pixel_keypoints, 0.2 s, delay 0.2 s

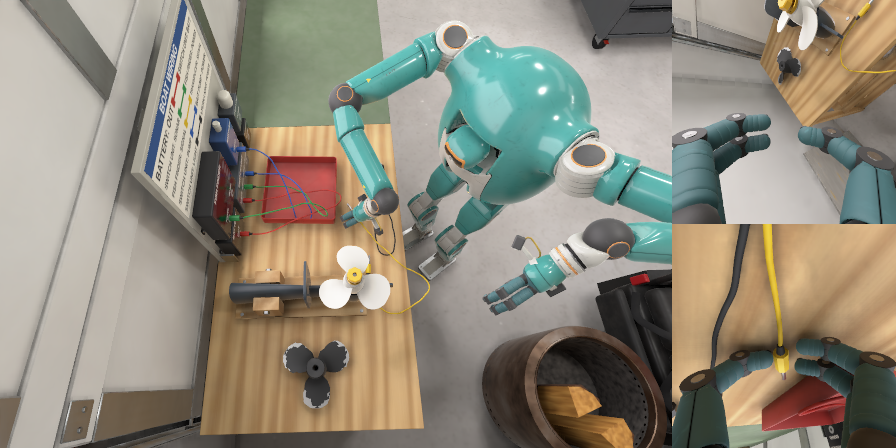R 61 -27 1170, -29 14 95, -83 45 -33, 21, tips 0 -19 129, 12 20 130, -12 18 131. L 308 159 726, -70 57 44, 50 -6 86, 26, tips 0 23 129, 12 -21 130, -12 -21 131. Base. Camera 1063, -1 -40 -92

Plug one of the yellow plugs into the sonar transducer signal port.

R532477503522483502514490504t500504501i500495501m500492500 L706571500t500500500i500500500m500500500
